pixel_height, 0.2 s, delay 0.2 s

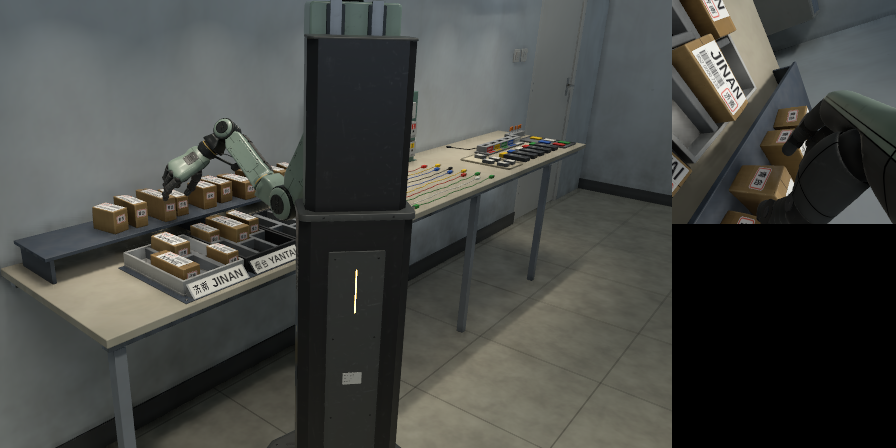R -493 569 1835, -42 83 37, -65 0 -76, 40, tips 20 16 149, 20 96 150, 8 53 89, -13 48 79. Base. Camera 666, 1 34 94, 100 -3 0

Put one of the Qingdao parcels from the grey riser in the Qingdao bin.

R145182133501501501501t500500500i500500500m500500500r500500501 B500500500
